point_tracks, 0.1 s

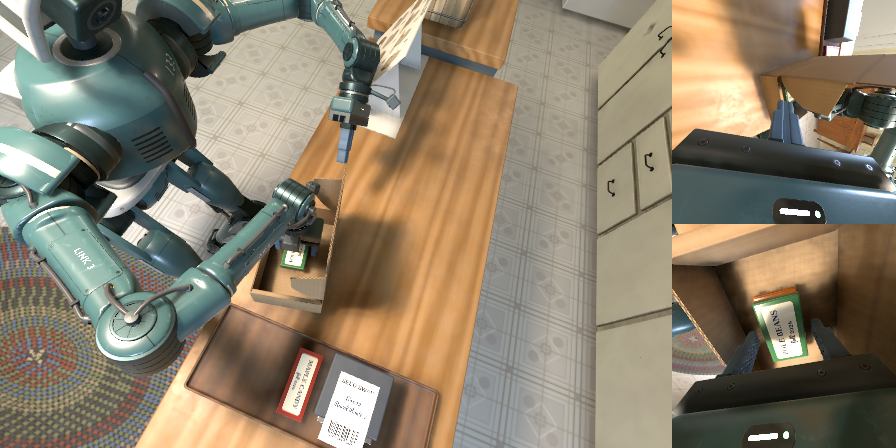R -91 53 782, -8 46 88, 98 18 0, 72. L 15 -149 751, -18 94 29, -42 19 -89, 0. Base. Camera 762, 9 -46 -88
0: (294.2, 222.0, 0.676)
1: (276.0, 242.4, 0.782)
2: (315.1, 249.6, 0.782)
10: (352.1, 99.9, 0.716)
11: (339.9, 156.4, 0.742)
12: (343.5, 156.2, 0.760)
base: (0.000, 0.000, 0.000)

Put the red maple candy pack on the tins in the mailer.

0: (292.2, 215.8, 0.651)
1: (273.8, 237.7, 0.758)
2: (314.2, 245.1, 0.757)
10: (352.1, 100.0, 0.716)
11: (339.9, 156.4, 0.742)
12: (343.5, 156.3, 0.760)
